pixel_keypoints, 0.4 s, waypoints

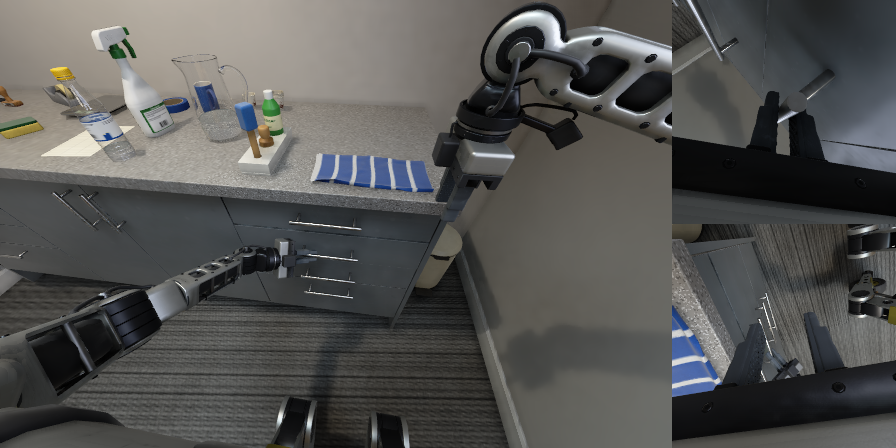R 184 -32 372, 0 70 72, -13 71 -69, 38. L -76 102 727, 82 0 57, 8 -99 -11, 12. Base. Head 8 46. Camera 630, 0 -69 -72

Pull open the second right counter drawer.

R642363494605453496612487496 L420625327464607345463617344 B500500500
